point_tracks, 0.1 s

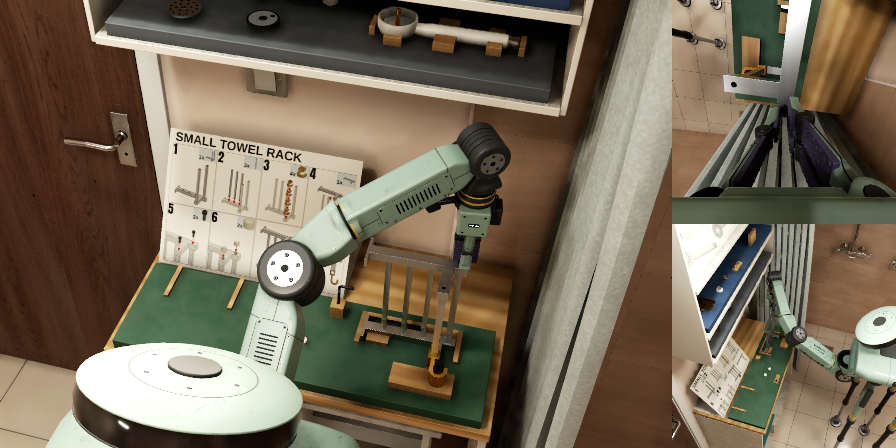R 231 61 1520, -1 72 69, 11 -69 72, 8. Base. Camera 1375, 1 -72 -69
0: (472.7, 207.7, 1.437)
1: (464.5, 262.7, 1.510)
2: (464.6, 251.4, 1.531)
base: (0.000, 0.000, 0.000)

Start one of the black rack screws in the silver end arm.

0: (471.5, 209.0, 1.436)
1: (460.6, 261.7, 1.513)
2: (466.3, 255.2, 1.525)
